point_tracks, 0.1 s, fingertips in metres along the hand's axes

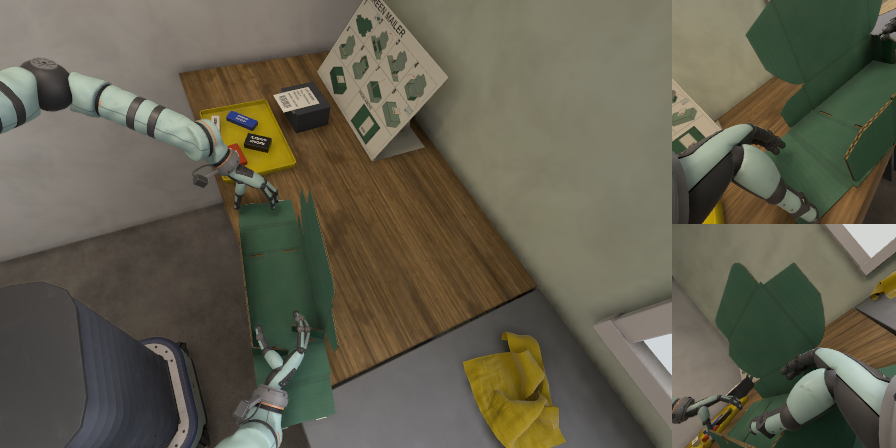R -115 199 693, -38 -82 42, 92 -31 23, 64, tips 18 2 105, 18 78 106, 6 79 105. L -200 -46 865, -6 72 69, -99 4 -12, 76, tips 13 5 105, 18 -84 105, 3 -84 105. Base. Camera 1557, 14 -51 -85
0: (297.4, 384.7, 0.642)
1: (256.5, 331.2, 0.683)
2: (297.1, 315.3, 0.702)
3 thumb: (0.018, 0.002, 0.105)
4 index: (0.018, 0.078, 0.106)
5 middle: (0.006, 0.079, 0.105)
10: (248.8, 163.6, 0.782)
11: (234.2, 204.9, 0.859)
12: (273.8, 203.7, 0.871)
13 thumb: (0.013, 0.005, 0.105)
14 index: (0.018, -0.084, 0.105)
15 middle: (0.003, -0.084, 0.105)
base: (0.000, 0.000, 0.000)

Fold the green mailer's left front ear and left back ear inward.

0: (297.4, 385.2, 0.648)
1: (258.7, 331.2, 0.688)
2: (295.5, 316.8, 0.706)
3 thumb: (0.013, 0.008, 0.105)
4 index: (0.018, 0.074, 0.106)
5 middle: (0.004, 0.076, 0.105)
10: (259.6, 164.5, 0.786)
11: (244.3, 205.6, 0.862)
12: (283.4, 204.4, 0.874)
13 thumb: (0.013, 0.004, 0.105)
14 index: (0.017, -0.084, 0.105)
